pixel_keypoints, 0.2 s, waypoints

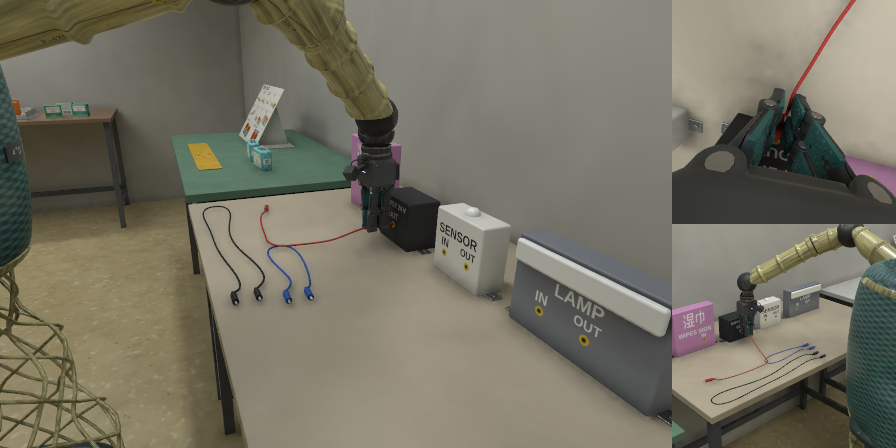R 88 -5 1003, 2 93 36, -38 -33 86, 11. Base. Camera 400, 0 -94 -35

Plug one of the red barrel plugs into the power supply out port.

R543417503545496508541493499 B500500500
